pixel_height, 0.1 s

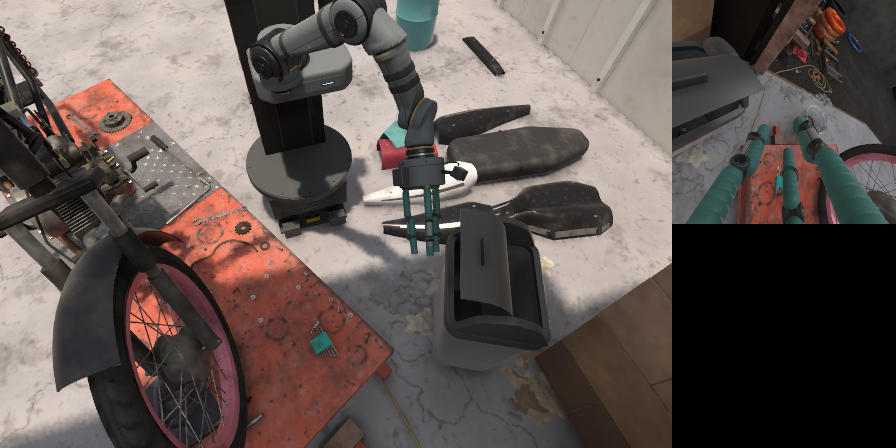R 176 732 436, 6 63 -78, 4 -78 -63, 42. Base. Camera 1143, -3 82 57, 100 4 0

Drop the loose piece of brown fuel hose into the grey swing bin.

R396247408500522501500 B500500500
